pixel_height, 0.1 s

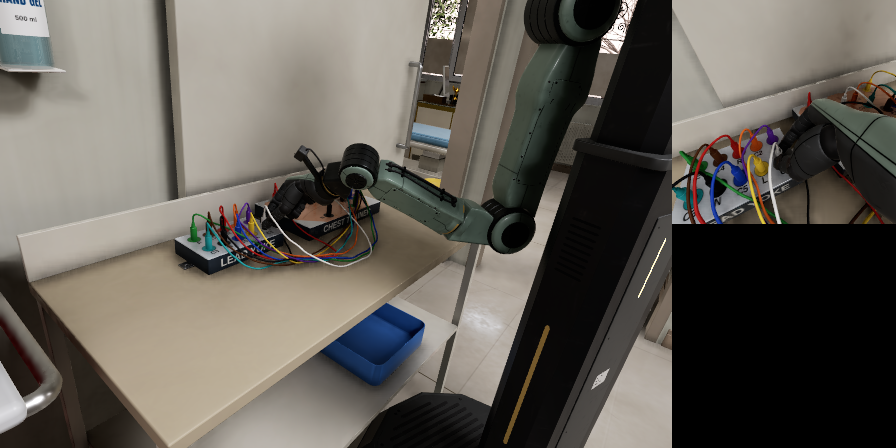R -120 365 832, -63 76 -14, -19 1 98, 0, tips 19 44 148, 23 68 150, 8 54 76, -14 52 67. Base. Camera 424, 4 40 92, 100 -9 0

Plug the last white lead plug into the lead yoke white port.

R266223050500500499500t505537483i506464481m500499500r500500500 B500500500
